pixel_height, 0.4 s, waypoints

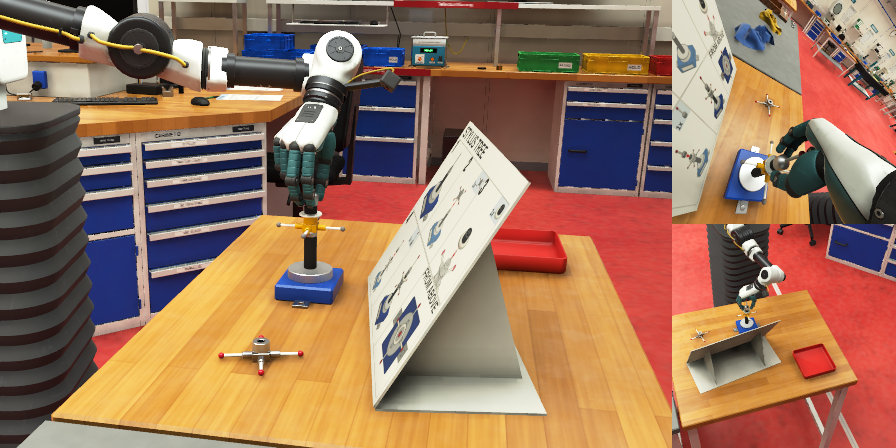R -31 281 1138, 0 100 0, -46 0 -89, 26, tips 15 27 125, 24 68 125, 7 68 125, -10 40 66, -22 39 59. Base. Camera 437, 0 28 96, 100 -2 0

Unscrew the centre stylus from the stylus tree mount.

R311194156500500500490t500506500i500495500m500495500r500500500l500500500 B500500500
